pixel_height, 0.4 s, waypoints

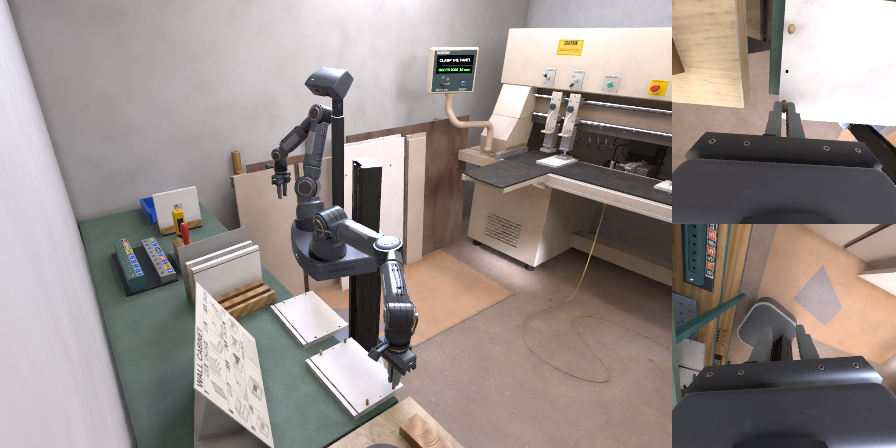R -289 790 2011, 0 100 0, 48 0 88, 34. L 156 894 849, -1 100 0, -57 0 82, 6. Base. Camera 946, 0 43 90, 100 1 0

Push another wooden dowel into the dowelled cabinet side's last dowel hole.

R282194156 L393381042500500500494 B500500500
